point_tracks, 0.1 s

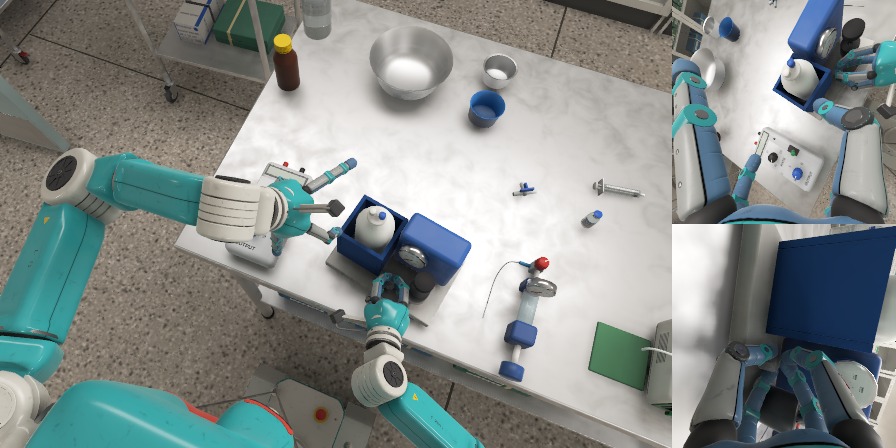R 107 109 904, 17 -67 72, 74 -39 -55, 7, tips 0 -18 122, 6 0 121, 0 3 120, -19 0 122. L -32 -23 740, 44 -3 90, 64 71 -30, 84, tips 0 49 123, 96 0 109, 0 -49 123, -96 0 109. Camera 929, -1 -38 -93
0: (383.8, 331.1, 0.818)
1: (384.4, 281.4, 0.911)
2: (395.7, 276.8, 0.896)
3: (0.000, -0.018, 0.122)
4: (0.006, 0.000, 0.121)
5: (0.000, 0.003, 0.120)
6: (-0.019, 0.000, 0.122)
10: (272.5, 208.2, 0.633)
11: (336.2, 231.8, 0.725)
12: (294.9, 185.9, 0.756)
13: (0.000, 0.049, 0.123)
14: (0.096, 0.000, 0.109)
15: (0.000, -0.049, 0.123)
16: (-0.096, 0.000, 0.109)

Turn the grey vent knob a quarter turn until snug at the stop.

0: (383.7, 331.3, 0.816)
1: (380.7, 282.8, 0.915)
2: (399.4, 275.3, 0.890)
3: (0.000, -0.032, 0.120)
4: (0.009, 0.000, 0.124)
5: (0.000, 0.008, 0.124)
6: (-0.026, 0.000, 0.121)
10: (272.2, 208.3, 0.633)
11: (336.1, 232.0, 0.724)
12: (294.6, 185.9, 0.756)
